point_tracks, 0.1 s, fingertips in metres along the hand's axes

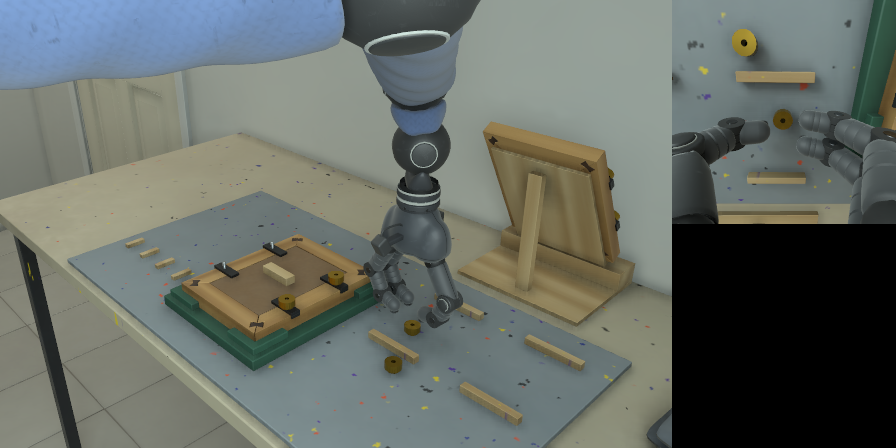R 114 132 1016, 1 90 44, -65 -34 69, 28, tips 0 -26 158, 15 24 160, -15 25 160. Base. Camera 614, -1 -90 -44
0: (415.0, 240.4, 0.962)
1: (422.9, 318.3, 0.999)
2: (399.8, 304.7, 1.032)
3 thumb: (0.000, -0.026, 0.158)
4 index: (0.015, 0.024, 0.160)
5 middle: (-0.015, 0.025, 0.160)
base: (0.000, 0.000, 0.000)

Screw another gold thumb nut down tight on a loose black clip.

0: (416.2, 248.2, 0.966)
1: (425.3, 325.1, 1.004)
2: (401.5, 311.9, 1.036)
4 index: (0.015, 0.025, 0.160)
5 middle: (-0.015, 0.024, 0.160)
